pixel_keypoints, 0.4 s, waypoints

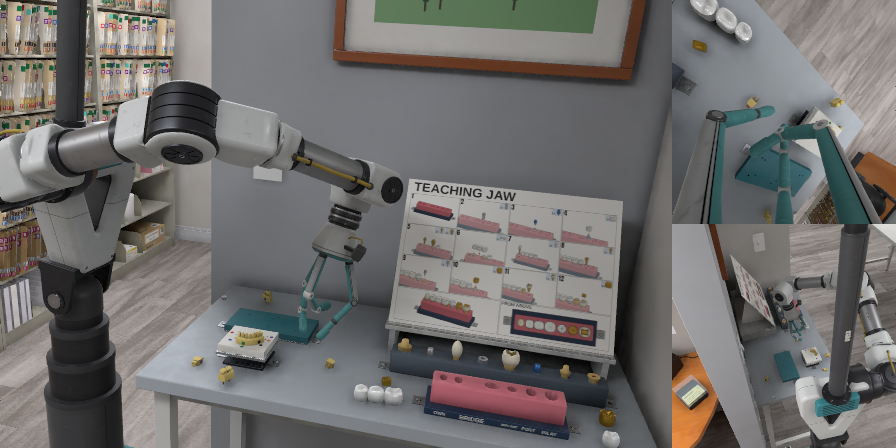R -51 196 1107, -31 95 5, -95 -31 0, 41, tips 0 -23 199, -34 -20 146, -15 9 200. Camera 579, 6 -96 -28

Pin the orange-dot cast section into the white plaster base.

R507596498509690514480684507t500501500i500500500m500500500
